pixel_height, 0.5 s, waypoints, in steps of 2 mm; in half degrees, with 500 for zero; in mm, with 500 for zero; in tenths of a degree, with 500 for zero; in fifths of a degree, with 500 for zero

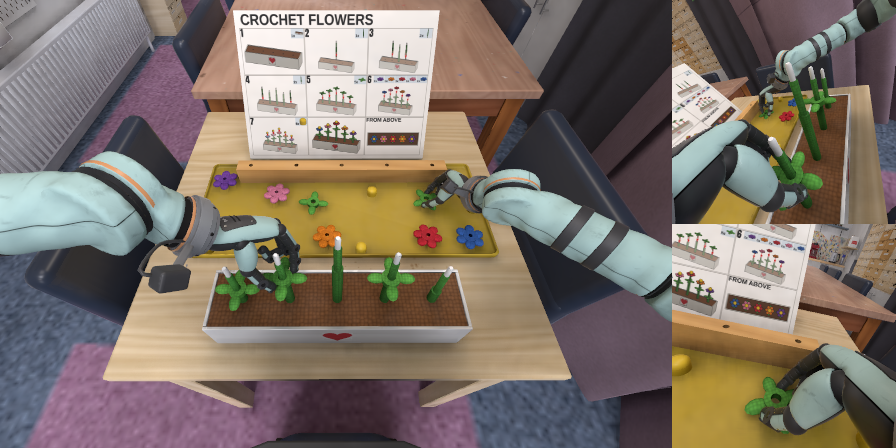R 197 504 430, -51 85 15, 29 0 96, 13, tips 14 21 105, 13 58 105, 6 37 63. L -72 368 180, 28 91 -30, -71 -1 -70, 14, tips 13 -21 105, 13 -58 105, 5 -37 56. Base. Head 0 40. Camera 1251, 0 81 58, 100 0 0

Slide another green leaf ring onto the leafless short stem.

R430192388500493499487t499503500i500496500m500500495 L278251461501500501513t500510500i500492500m500500506 B500500500
